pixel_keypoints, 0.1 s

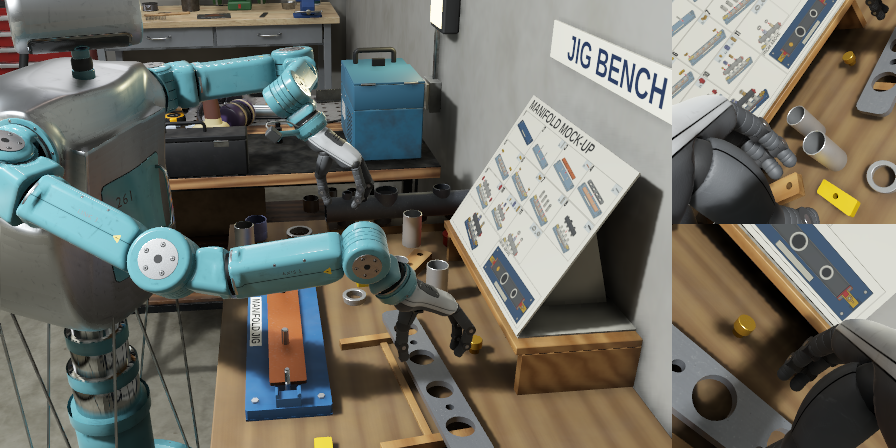R 147 195 1099, 4 90 44, 98 -13 18, 69, tips 15 5 125, 21 88 125, 4 89 126. L 11 -46 1338, 2 91 42, -97 -9 24, 39, tips 15 -20 124, 21 -74 125, 4 -74 125. Base. Camera 713, -1 -90 -43

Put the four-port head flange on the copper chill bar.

R594592503565698502621683503t500500500i500500500m500500500 L504372500488461500521464499t500501500i500500500m500500500 B500500500
